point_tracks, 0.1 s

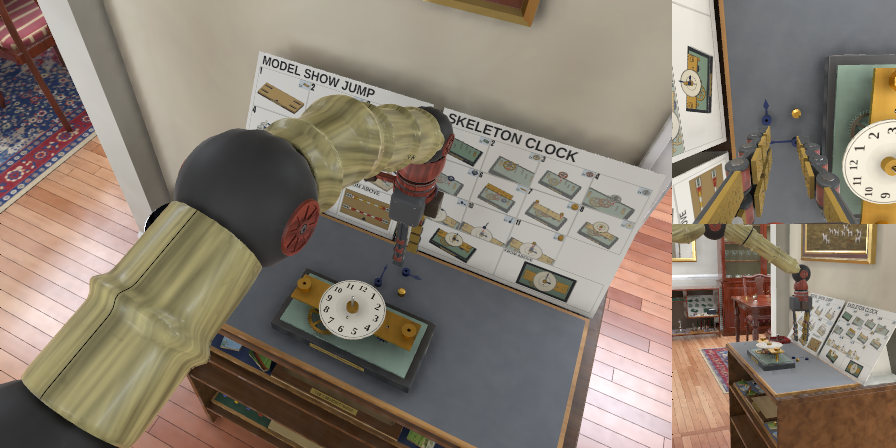R 125 48 964, -1 64 77, -43 69 -58, 29. Base. Camera 895, 1 -64 -77
0: (410.0, 205.8, 0.872)
1: (406.7, 239.2, 0.978)
2: (397.3, 258.1, 0.950)
base: (0.000, 0.000, 0.000)

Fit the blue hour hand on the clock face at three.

0: (415.3, 212.3, 0.911)
1: (411.9, 243.2, 1.018)
2: (403.0, 261.7, 0.990)
